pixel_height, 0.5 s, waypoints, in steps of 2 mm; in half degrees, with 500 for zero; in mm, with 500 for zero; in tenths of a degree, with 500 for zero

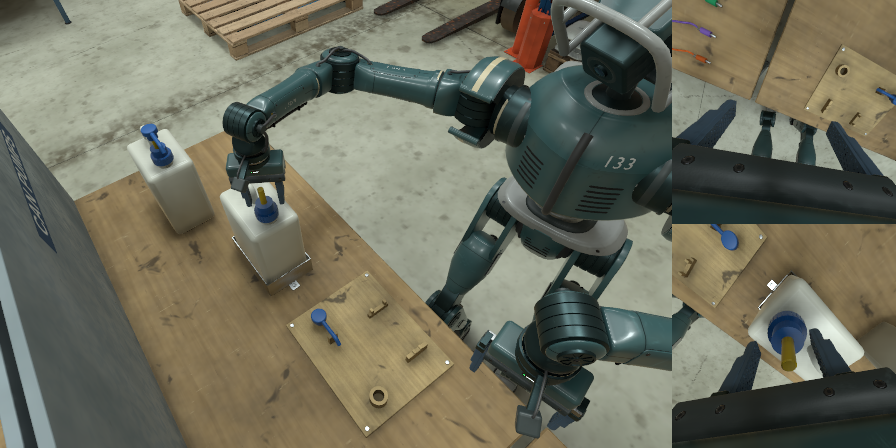R -190 697 626, 0 100 0, -100 0 -6, 60. L 222 638 193, 0 100 0, -74 0 67, 110. Base. Camera 1718, -4 78 62, 100 5 0

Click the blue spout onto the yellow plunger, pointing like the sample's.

R267189542500484500500 L514390540 B500500500
